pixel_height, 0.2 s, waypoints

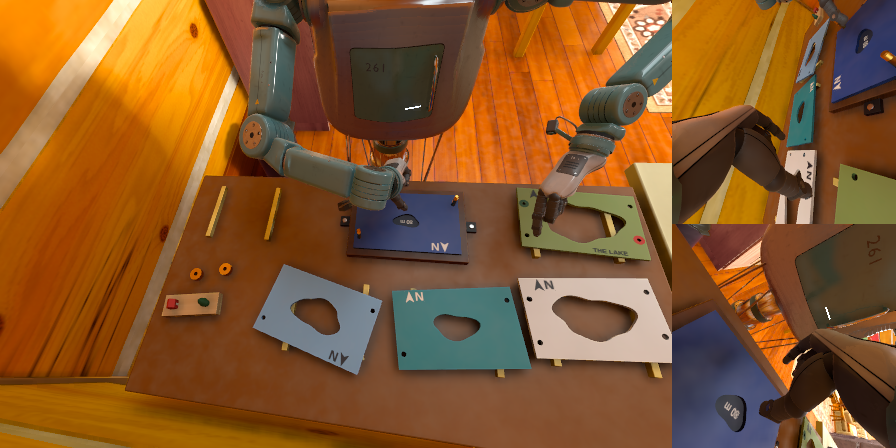R 92 628 398, 41 91 -3, 17 -5 98, 45, tips 15 6 124, 15 88 125, 6 44 74. L 361 586 281, 8 89 -44, 75 23 61, 52, tips 15 1 125, 15 -88 125, 6 -43 74. Base. Camera 722, -11 89 45, 99 12 0

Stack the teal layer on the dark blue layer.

R395188109503517504499t500499500i499500500m500500499 L536228130506487498495t500498500i500504500m500500500 B500500500
